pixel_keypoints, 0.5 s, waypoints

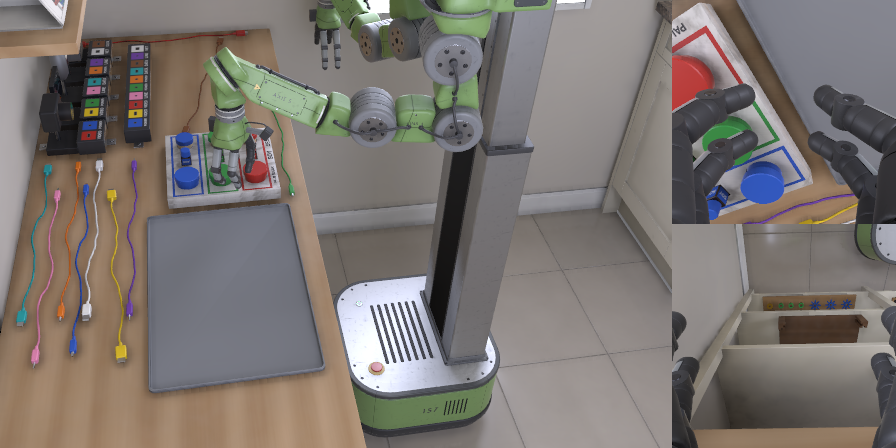R -26 -505 2298, -3 75 66, 17 65 -74, 126, tips 18 -74 147, 18 74 147, -18 74 147, -18 -74 147. L -219 -110 1699, -2 75 66, -31 63 -71, 38, tips 19 27 147, 18 -27 146, -18 -27 146, -18 26 146. Base. Camera 1157, 3 -75 -66

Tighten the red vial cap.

R491186500486225500494261500 L394365489392444490402424488t500500500i500500500m500500500r500500500 B500500500
